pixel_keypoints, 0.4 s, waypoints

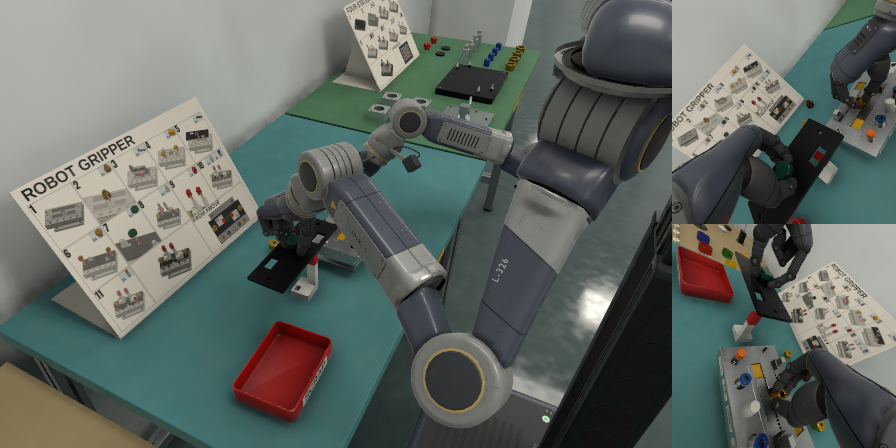R 18 -19 1033, -8 78 62, -96 12 -27, 7, tips 15 35 124, 24 56 125, 6 58 125, -10 43 56, -22 42 51. L -71 33 851, 0 79 62, 65 47 -60, 17, tips 15 -30 124, 24 -62 125, 6 -62 125, -10 -43 56, -22 -42 51. Base. Camera 701, 1 -79 -62

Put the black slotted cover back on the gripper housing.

R513413501515484502499487500t500496500i500505500m500505500r500500500l501499501 L454441500462532505454522495t502481494i498509497m500511495r500500500l500500500 B500500500
